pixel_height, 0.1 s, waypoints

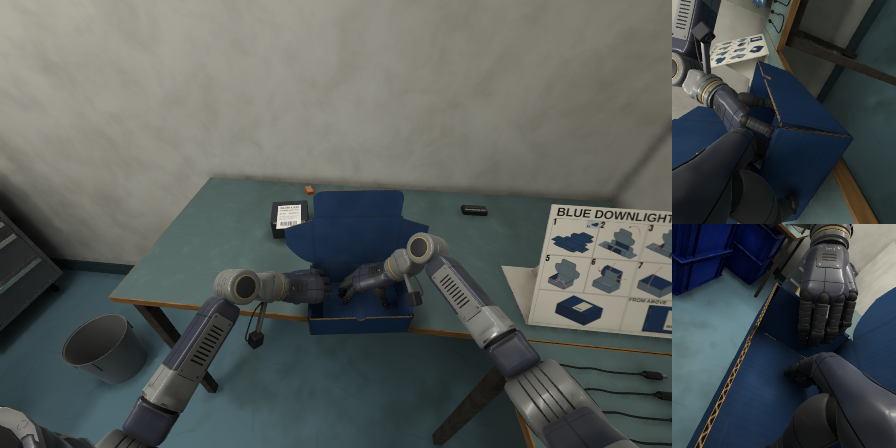R 77 631 410, -2 100 2, -99 -2 14, 96, tips 14 -11 123, 21 104 125, 4 104 124, -12 105 122, -28 102 103. L -56 606 418, 10 83 55, -99 10 4, 17, tips 15 -31 123, 21 -65 124, 4 -62 125, -13 -59 121, -28 -61 109. Base. Camera 645, 0 66 75, 100 0 0

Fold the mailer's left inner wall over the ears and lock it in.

R365305002498500496499t501501500i500499500m500499502r500500500l500502500 L313291043499510484483t505470487i499514496m500513495r500503499l500499500 B500501500
